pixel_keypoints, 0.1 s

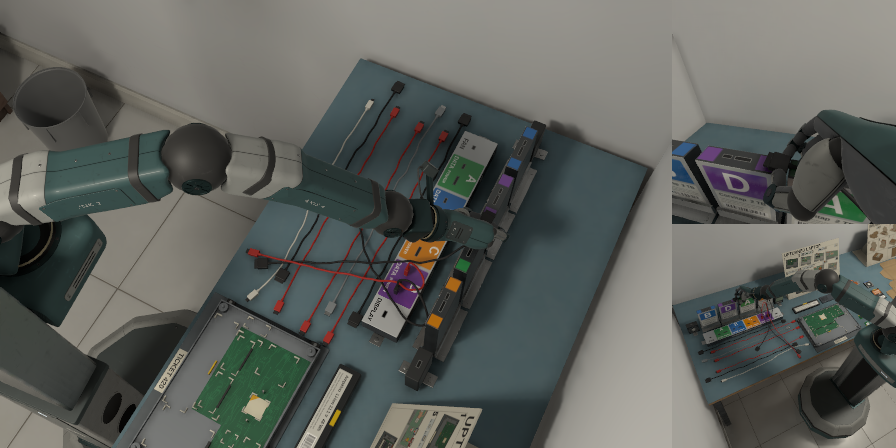R 279 -3 1422, 44 -14 89, 81 50 -32, 9, tips 18 30 106, 18 63 107, 6 45 63. Base. Camera 1431, -7 -44 -89

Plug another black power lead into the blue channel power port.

R629504490643486489652494491t500510496i502489495m500500500 B500500500
